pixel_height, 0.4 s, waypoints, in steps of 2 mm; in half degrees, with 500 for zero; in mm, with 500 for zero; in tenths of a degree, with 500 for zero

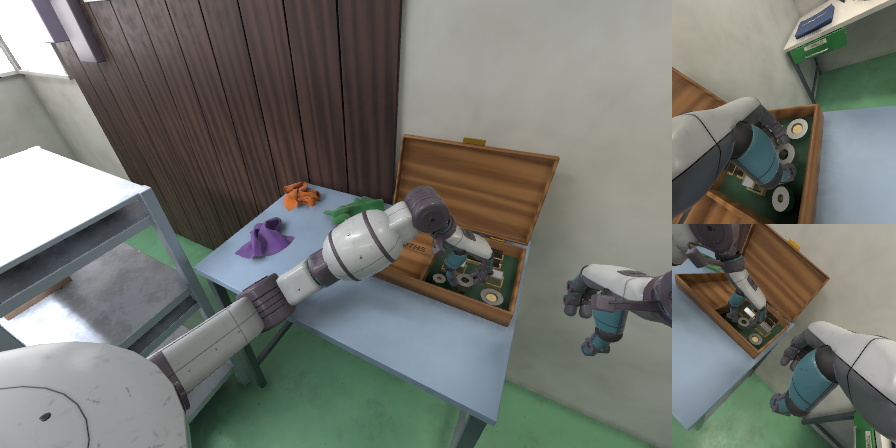R 388 499 317, 0 100 0, 28 0 96, 55, tips 21 20 153, 30 95 154, 5 96 154. L 288 637 556, 1 100 -1, -100 1 -6, 35, tips 22 -31 153, 31 -86 155, 6 -85 154. Base. Camera 1554, -5 61 79, 100 8 0

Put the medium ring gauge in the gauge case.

R583325528500500500499t500500500i500500500m500500500 L464279456501500500485t505466489i499523493m500510497 B500500500
